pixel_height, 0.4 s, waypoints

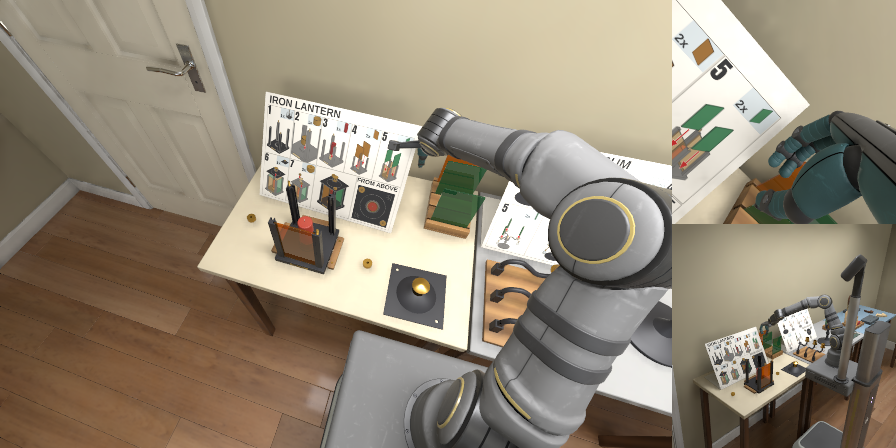R 207 521 542, 4 99 9, 30 -10 95, 22, tips 12 22 105, 20 56 105, 6 57 105. Base. Head 16 56. Camera 748, 0 83 56, 100 0 0

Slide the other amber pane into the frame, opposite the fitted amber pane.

R471144190500499501500t500500500i500499501m500500500 B500500500 E500500
